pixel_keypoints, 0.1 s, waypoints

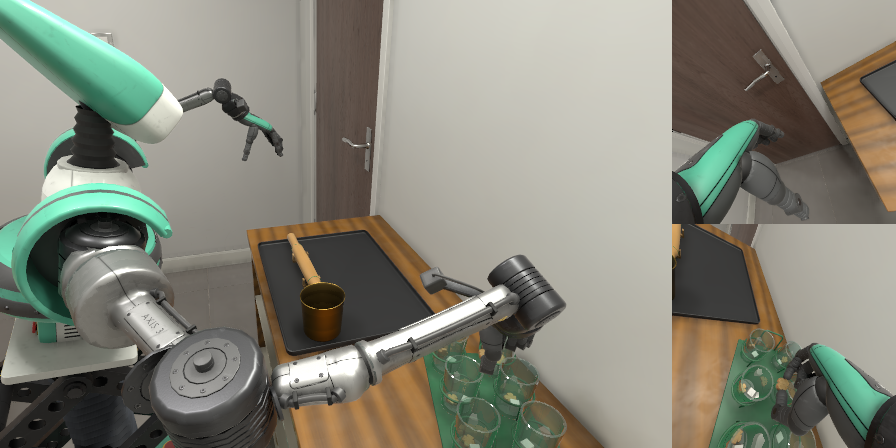R 230 205 615, -2 90 43, 41 -39 82, 8, tips 18 30 106, 18 62 108, 7 44 67, -10 42 60, -22 40 54. L -228 -216 1266, -2 90 43, -85 21 -48, 96, tips 15 12 123, 21 -104 125, 4 -107 126, -13 -107 122, -28 -103 103. Base. Camera 1387, 2 -90 -44

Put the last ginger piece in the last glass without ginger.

R704627421682738429684722424t499501499i500497499m500500500r500500500l501500501 L424337499409399500444392500t500499500i500498500m500500500r500501500l500498499 B500500500
